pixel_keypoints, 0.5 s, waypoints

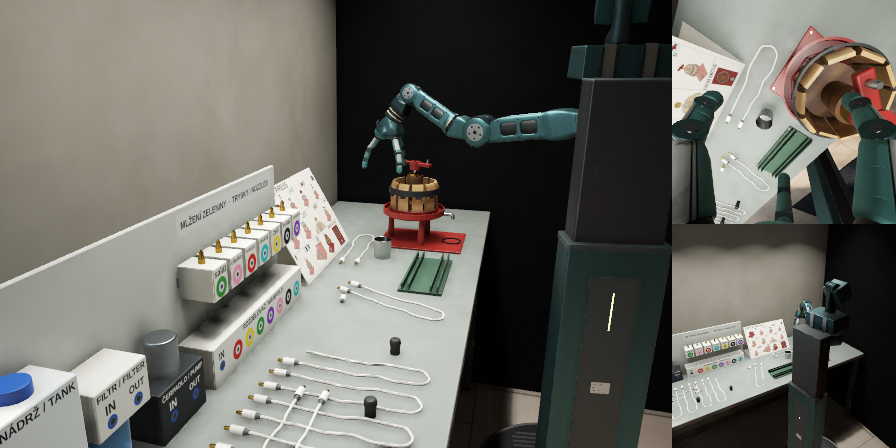R 181 -200 1886, 2 96 28, 98 5 -21, 148, tips 0 -84 153, 70 41 153, -72 42 152. Base. Camera 637, -1 -96 -29

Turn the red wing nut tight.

R574358510549409510598410510t500500500i503502499m500500500
